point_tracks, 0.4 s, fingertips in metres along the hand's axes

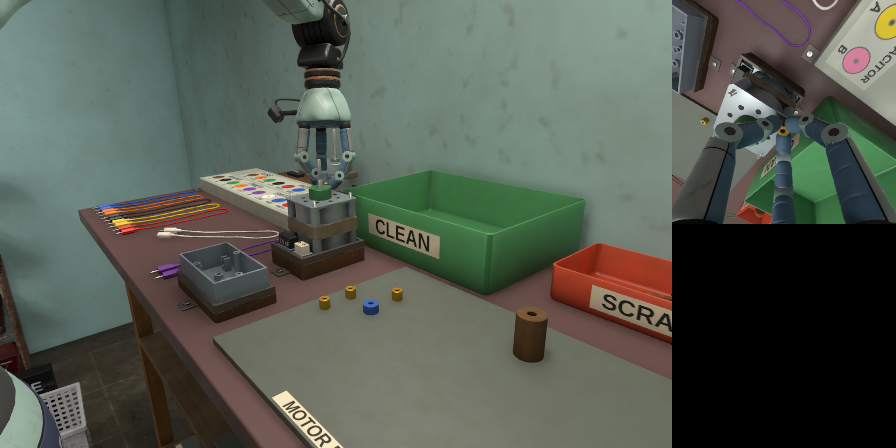R -19 -73 792, 2 99 13, 79 -10 61, 8, tips 0 -12 146, 9 5 146, -12 6 147. Base. Camera 300, -5 -95 -31
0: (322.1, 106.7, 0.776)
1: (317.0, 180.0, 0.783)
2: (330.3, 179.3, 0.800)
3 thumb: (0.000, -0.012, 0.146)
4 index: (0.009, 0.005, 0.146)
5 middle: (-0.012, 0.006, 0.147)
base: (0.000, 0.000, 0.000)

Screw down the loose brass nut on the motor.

0: (322.3, 106.7, 0.775)
1: (317.9, 179.7, 0.793)
2: (329.6, 179.6, 0.790)
3 thumb: (0.000, -0.003, 0.142)
4 index: (-0.003, 0.002, 0.140)
5 middle: (0.000, -0.003, 0.140)
